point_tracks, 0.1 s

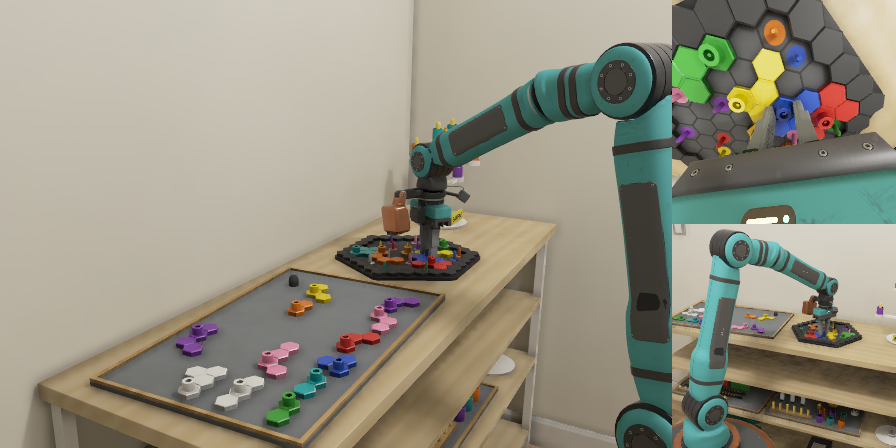R 226 65 1596, 0 97 26, 44 23 -87, 26. Camera 511, 0 -97 -26
0: (429.6, 201.8, 1.564)
1: (422.5, 247.3, 1.616)
2: (433.0, 252.4, 1.576)

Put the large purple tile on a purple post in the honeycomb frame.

0: (429.8, 198.0, 1.563)
1: (421.9, 243.2, 1.617)
2: (434.0, 248.9, 1.571)
